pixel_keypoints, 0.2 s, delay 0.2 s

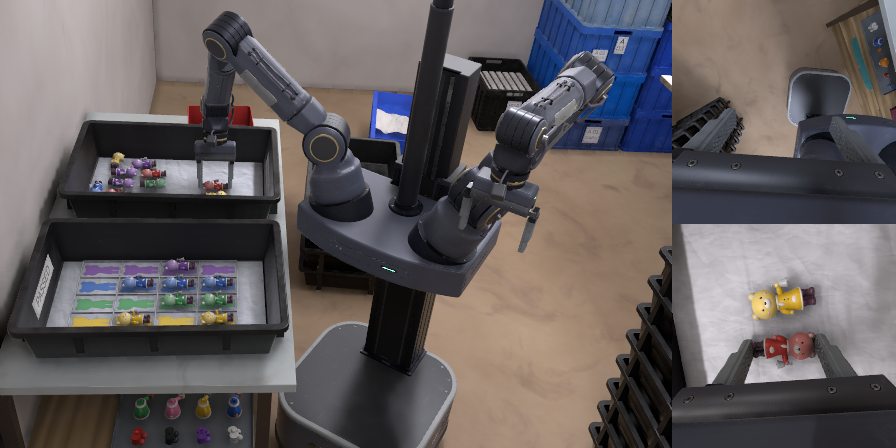R -340 -113 2067, -6 94 34, -99 -1 -14, 71. L 300 18 1400, -9 80 59, -86 -36 35, 110. Base. Camera 1184, 9 -80 -59

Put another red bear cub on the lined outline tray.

R379370496393432496364431496 L669434500 B500500500
